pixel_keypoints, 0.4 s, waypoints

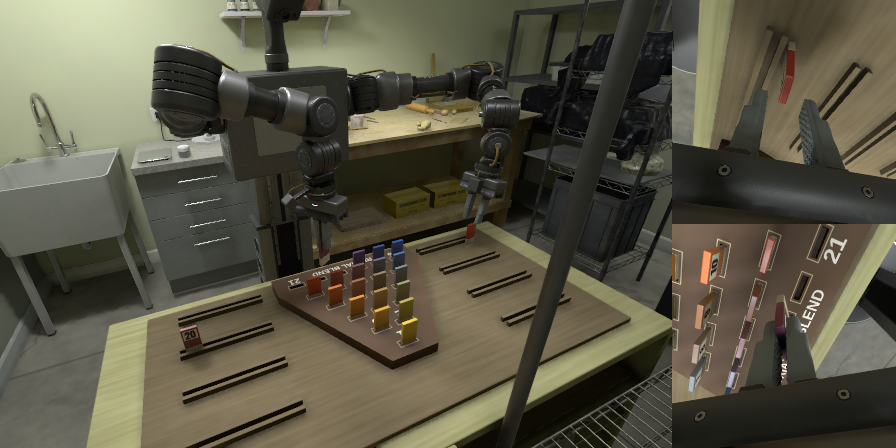R -28 44 823, 3 89 46, -83 -23 50, 6. L 395 -20 1021, -17 93 33, 54 37 -76, 29. Base. Camera 571, -4 -89 -46

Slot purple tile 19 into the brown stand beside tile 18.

R498474563502542559498537560 L647428500642493500628484500 B500500499
